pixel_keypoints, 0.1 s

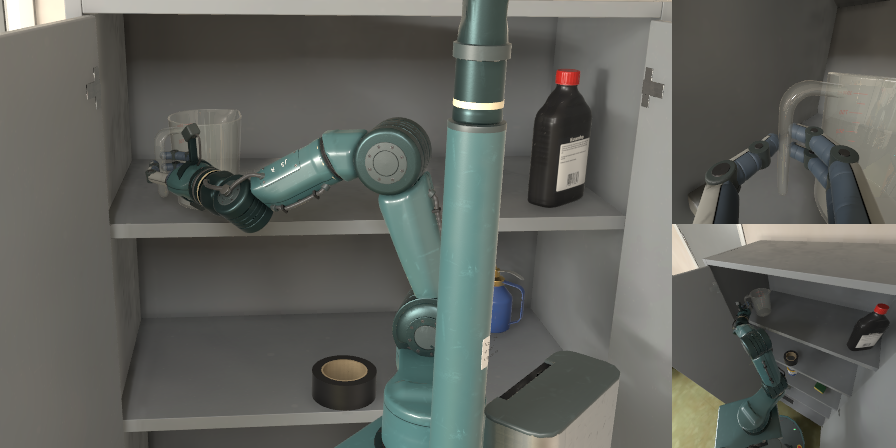R -277 -95 1396, -65 -30 70, 76 -33 56, 4, tips 0 -9 121, 10 9 123, -10 8 122. Camera 786, 2 -95 -32

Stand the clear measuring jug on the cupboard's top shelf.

R367439500318414499333405501t500498500i500502500m500502500
